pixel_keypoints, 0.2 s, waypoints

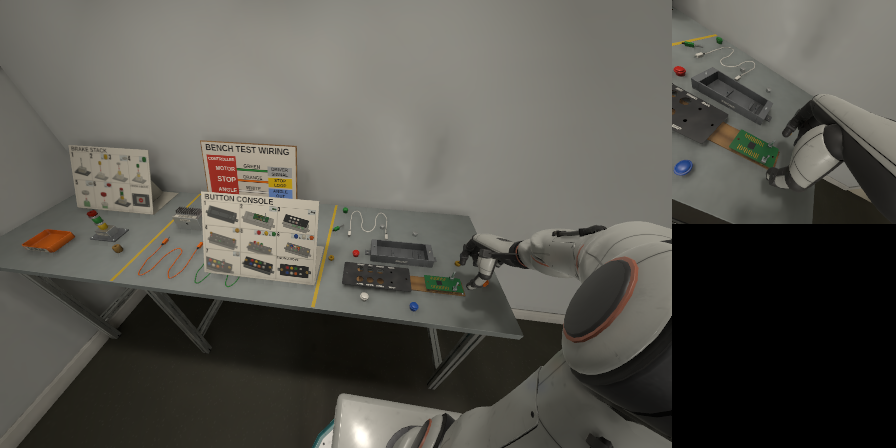R 413 151 737, -11 73 68, 14 -66 74, 45, tips 21 20 177, 21 112 178, 9 62 106, -14 57 93, -31 56 85. Base. Head 8 41. Camera 1578, 0 -75 -66

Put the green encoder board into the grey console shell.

R646533510629584506623556514t500499500i500500500m500500500r500500499l501500500 B500500500 E499500
